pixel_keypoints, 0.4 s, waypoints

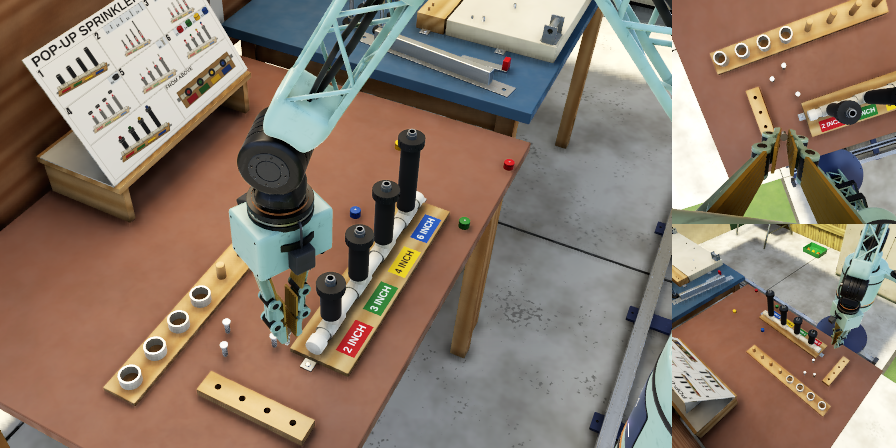R -77 154 1183, -1 73 68, 82 -38 43, 13. Camera 1109, 0 -72 -69

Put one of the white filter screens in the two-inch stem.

R492439541489532538496516541
